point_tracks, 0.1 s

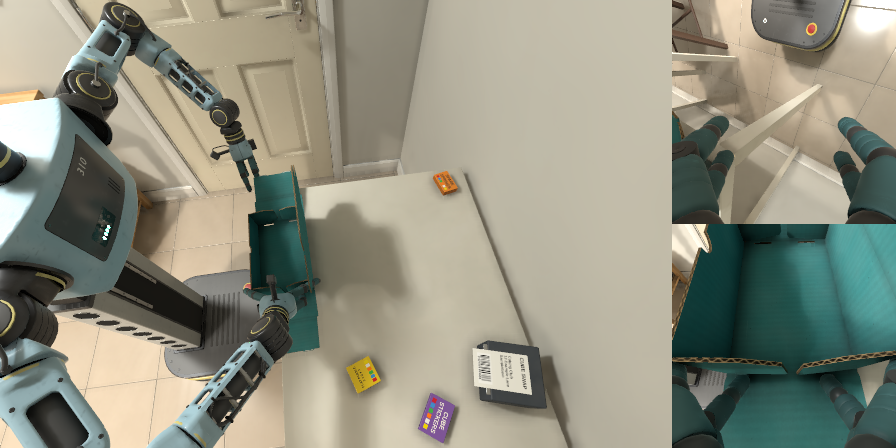R -139 175 860, -5 -23 97, 99 -14 2, 112, tips 18 -90 117, 19 93 114, -19 44 131, -19 -42 132. L -275 -151 1089, 22 78 59, -29 -52 80, 99, tips 18 57 131, 19 -58 131, -19 -58 131, -19 58 131. Base. Camera 1659, -6 -48 -88
0: (275.9, 312.3, 0.743)
1: (256.6, 293.5, 0.859)
2: (306.7, 286.2, 0.861)
3: (0.018, -0.090, 0.117)
4: (0.019, 0.093, 0.114)
5: (-0.019, 0.044, 0.131)
6: (-0.019, -0.042, 0.132)
10: (237.5, 143.8, 1.018)
11: (250.3, 170.1, 1.136)
12: (253.5, 184.9, 1.041)
13: (0.018, 0.057, 0.131)
14: (0.019, -0.058, 0.131)
15: (-0.019, -0.058, 0.131)
16: (-0.019, 0.058, 0.131)
base: (0.000, 0.000, 0.000)

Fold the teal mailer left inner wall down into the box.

0: (276.6, 312.3, 0.753)
1: (257.3, 293.9, 0.869)
2: (306.8, 286.5, 0.871)
3: (0.018, -0.089, 0.117)
4: (0.019, 0.088, 0.119)
5: (-0.019, 0.050, 0.131)
6: (-0.019, -0.044, 0.133)
10: (240.1, 135.2, 0.985)
11: (255.5, 166.0, 1.093)
12: (249.6, 178.9, 0.998)
13: (0.018, 0.052, 0.131)
14: (0.019, -0.053, 0.131)
15: (-0.019, -0.054, 0.131)
16: (-0.019, 0.055, 0.131)
